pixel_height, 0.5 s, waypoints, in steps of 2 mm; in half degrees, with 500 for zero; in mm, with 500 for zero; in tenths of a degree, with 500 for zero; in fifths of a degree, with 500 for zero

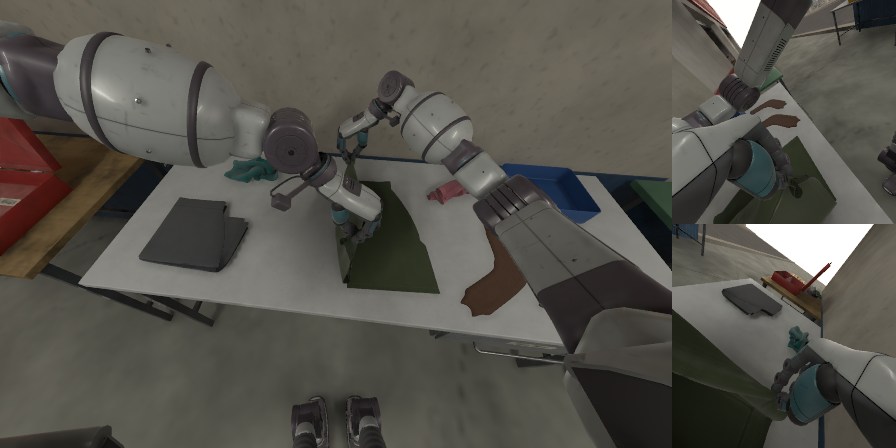R 57 523 678, 0 100 0, -100 0 10, 0, tips 25 55 150, 39 71 155, 7 66 153. L 41 435 281, 0 100 -1, -99 0 11, 0, tips 15 -54 151, 30 -62 152, 9 -71 158. Base. Head -6 54. Camera 1485, 0 81 58, 100 0 0

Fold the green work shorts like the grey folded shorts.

R363158476500498500500t501526487i490476489m500492496 L384240517500501499500t511469485i499517491m498520489 B500500500 E501500
